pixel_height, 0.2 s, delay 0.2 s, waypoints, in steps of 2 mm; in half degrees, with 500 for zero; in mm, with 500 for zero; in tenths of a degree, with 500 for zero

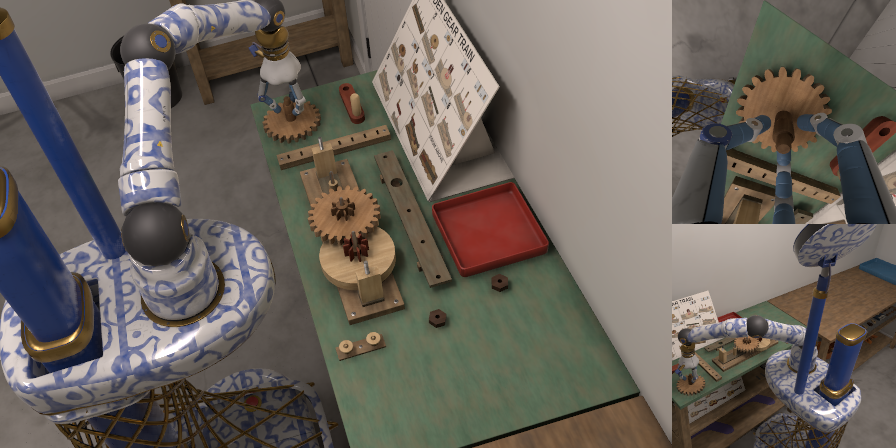R -268 1194 1411, 0 100 0, 97 0 22, 36, tips 0 -26 147, 23 13 147, -23 13 147. Base. Camera 2092, -10 75 65, 99 13 0

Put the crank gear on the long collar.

R287104449501500500488t500506500i495497500m505497500 B500500500
